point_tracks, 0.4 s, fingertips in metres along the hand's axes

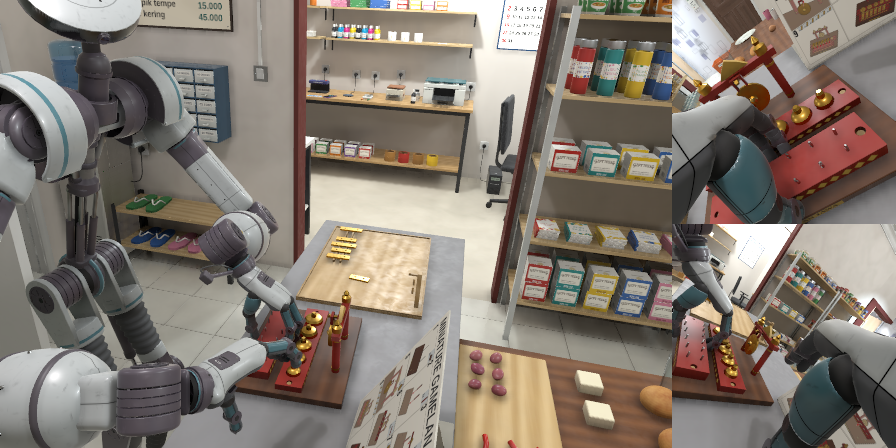R -130 293 866, 30 66 69, 60 -69 41, 119, tips 21 -14 152, 30 130 154, 6 130 154. L -152 263 1156, -3 91 40, -98 -10 15, 58, tips 21 -19 153, 34 -98 155, 9 -97 154. Base. Camera 1620, 4 -91 -41
0: (231.4, 356.3, 0.784)
1: (234.7, 422.1, 0.838)
2: (286.4, 356.9, 0.894)
3 thumb: (0.021, -0.014, 0.152)
4 index: (0.030, 0.130, 0.154)
5 middle: (0.006, 0.130, 0.154)
10: (269.3, 290.7, 1.107)
11: (254.6, 332.1, 1.162)
12: (286.5, 336.7, 1.150)
13 thumb: (0.021, -0.019, 0.153)
14 index: (0.034, -0.098, 0.155)
15 middle: (0.009, -0.097, 0.154)
base: (0.000, 0.000, 0.000)

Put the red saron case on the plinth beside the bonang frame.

0: (231.5, 356.2, 0.783)
1: (234.8, 422.0, 0.838)
2: (286.5, 356.8, 0.894)
5 middle: (0.006, 0.130, 0.155)
10: (269.8, 288.9, 1.106)
11: (253.9, 330.3, 1.161)
12: (288.0, 335.1, 1.148)
13 thumb: (0.021, -0.017, 0.153)
14 index: (0.034, -0.099, 0.155)
15 middle: (0.009, -0.101, 0.154)
